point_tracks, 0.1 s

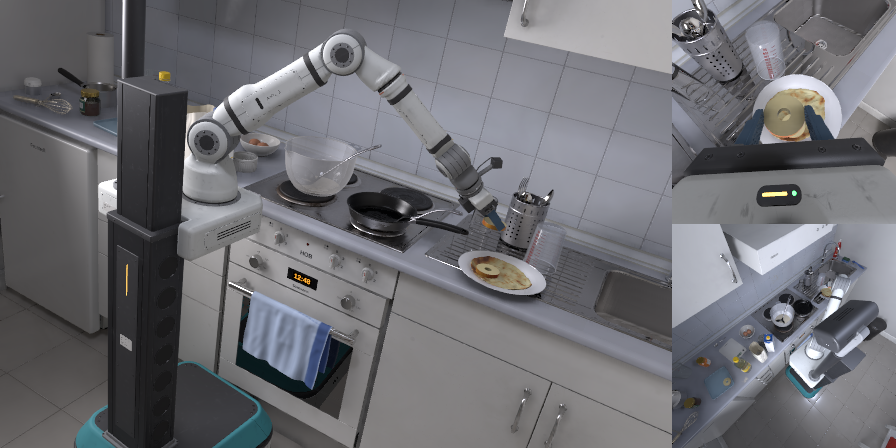R 417 -11 1625, 58 64 50, 25 45 -86, 58. Base. Camera 771, 16 -89 -42
0: (471.5, 188.4, 1.564)
1: (485.8, 212.5, 1.658)
2: (499.7, 225.5, 1.591)
base: (0.000, 0.000, 0.000)

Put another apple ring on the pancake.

0: (483.4, 207.8, 1.558)
1: (498.1, 230.1, 1.651)
2: (512.1, 243.0, 1.589)
